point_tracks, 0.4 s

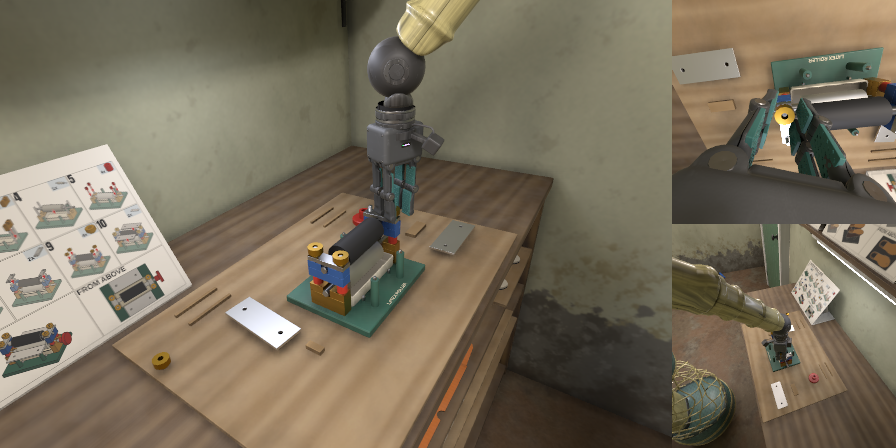R 104 -35 709, 6 87 48, -85 30 -44, 27. Base. Camera 464, -5 -87 -48
0: (393.9, 138.3, 0.651)
1: (403.0, 200.1, 0.719)
2: (382.4, 207.3, 0.698)
base: (0.000, 0.000, 0.000)

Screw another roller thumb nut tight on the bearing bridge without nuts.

0: (393.7, 138.6, 0.650)
1: (392.7, 198.1, 0.729)
2: (392.6, 209.8, 0.688)
